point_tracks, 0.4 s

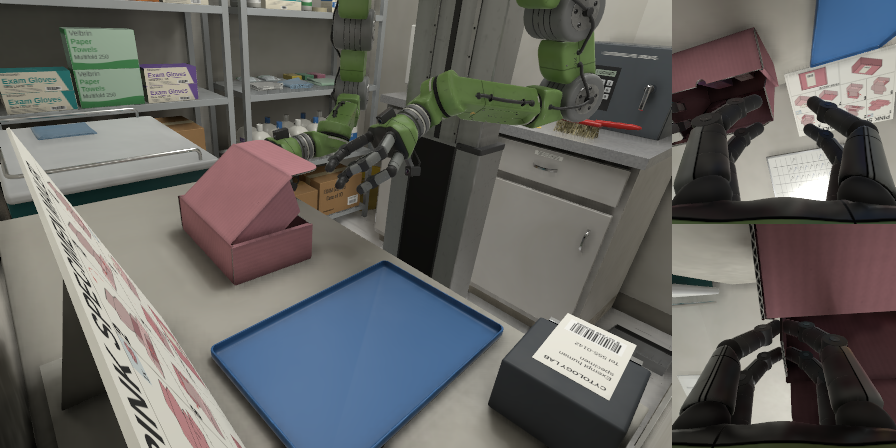R -207 -109 822, -80 36 -48, 60 36 -72, 0, tips 18 -8 146, 18 5 146, -18 7 146, -18 -6 146. L 20 -81 687, -72 63 -29, 51 19 -84, 50, tips 18 33 147, 18 -33 147, -18 -33 147, -18 33 146. Base. Camera 1279, 5 -89 -46
0: (283.5, 152.3, 0.881)
1: (230.4, 167.6, 0.830)
2: (234.6, 170.2, 0.815)
3: (0.018, -0.008, 0.146)
4: (0.018, 0.005, 0.146)
5: (-0.018, 0.007, 0.146)
6: (-0.018, -0.006, 0.146)
10: (395.0, 135.1, 0.722)
11: (358.2, 177.1, 0.658)
12: (336.1, 173.3, 0.716)
13: (0.018, 0.033, 0.147)
14: (0.018, -0.033, 0.147)
15: (-0.018, -0.033, 0.147)
16: (-0.018, 0.033, 0.146)
base: (0.000, 0.000, 0.000)

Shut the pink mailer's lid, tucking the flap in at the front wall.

0: (283.4, 152.4, 0.881)
1: (230.3, 167.6, 0.830)
2: (234.5, 170.2, 0.815)
3: (0.018, 0.009, 0.138)
4: (0.017, -0.015, 0.135)
5: (-0.018, -0.015, 0.134)
6: (-0.018, 0.014, 0.136)
10: (376.9, 84.1, 0.685)
11: (338.6, 139.0, 0.648)
12: (334.1, 145.5, 0.717)
